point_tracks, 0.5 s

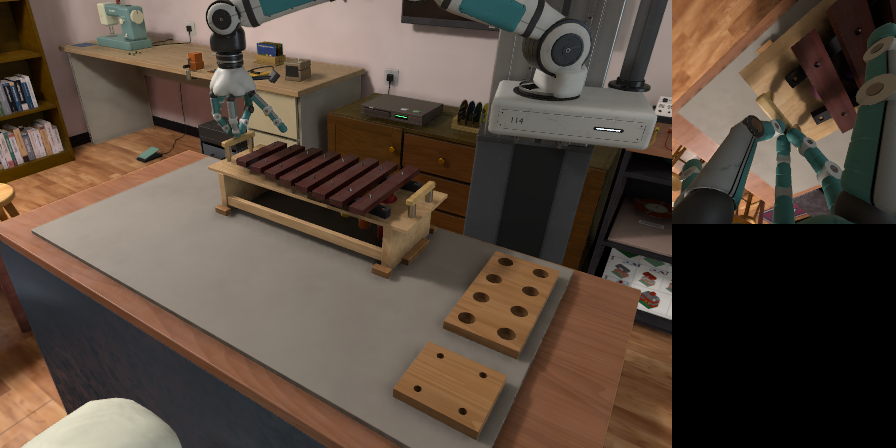R -236 -226 1163, 1 86 50, -56 42 -71, 6, tips 0 -11 146, 112 -36 129, 7 8 146, -7 9 146, -112 -36 129. Base. Camera 571, 0 -87 -50
0: (231.1, 78.2, 1.102)
1: (240.6, 127.3, 1.172)
2: (232.9, 130.4, 1.153)
3: (0.000, -0.011, 0.146)
4: (0.112, -0.036, 0.129)
5: (0.007, 0.008, 0.146)
6: (-0.007, 0.009, 0.146)
7: (-0.112, -0.036, 0.129)
base: (0.000, 0.000, 0.000)

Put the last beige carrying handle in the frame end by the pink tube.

0: (231.0, 81.1, 1.103)
1: (240.4, 130.1, 1.172)
2: (232.9, 133.1, 1.154)
